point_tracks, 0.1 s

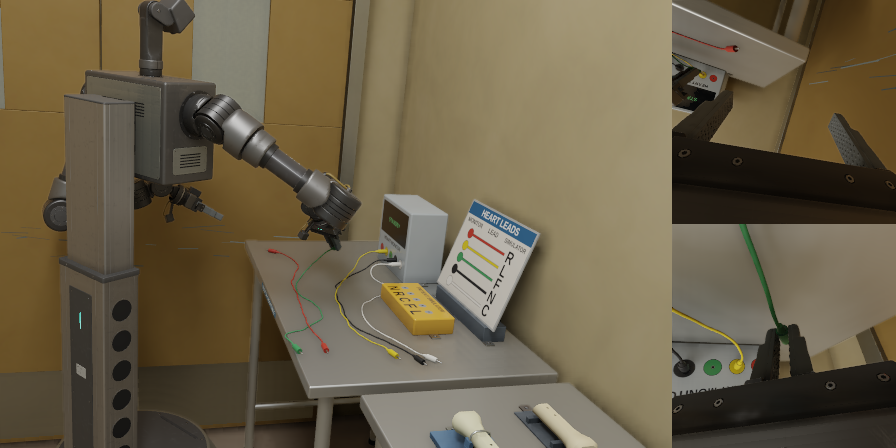R -2 70 2138, 30 67 67, -78 -22 58, 12. L -413 -35 2226, 77 44 47, -43 -19 88, 110. Base. Camera 688, 9 -96 -26
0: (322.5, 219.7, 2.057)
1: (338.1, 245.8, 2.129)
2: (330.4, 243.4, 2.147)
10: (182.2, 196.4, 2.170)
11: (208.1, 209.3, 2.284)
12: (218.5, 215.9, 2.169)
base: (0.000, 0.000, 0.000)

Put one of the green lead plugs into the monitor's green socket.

0: (329.3, 220.8, 2.055)
1: (345.5, 247.5, 2.122)
2: (341.3, 245.8, 2.135)
10: (182.2, 196.4, 2.170)
11: (208.1, 209.4, 2.283)
12: (218.5, 216.0, 2.169)
